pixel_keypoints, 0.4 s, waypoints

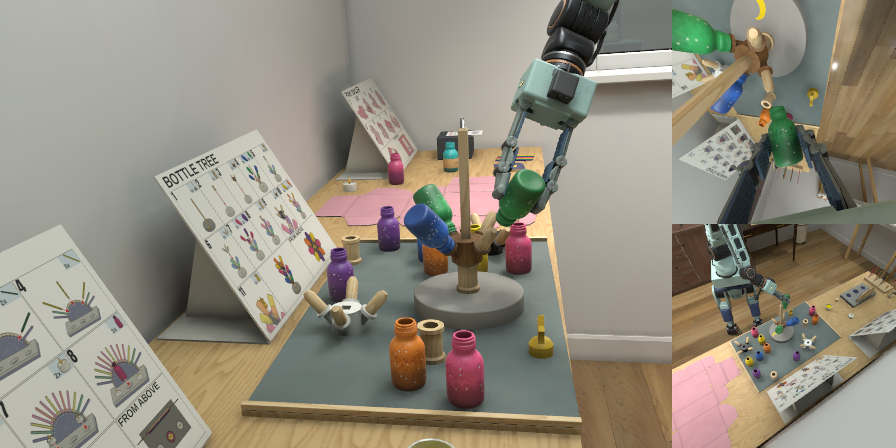R 254 -46 938, -36 89 -27, 93 37 -2, 43. Base. Camera 458, -8 -96 -28

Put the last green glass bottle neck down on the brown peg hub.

R702350519659447517695469518 B500500500
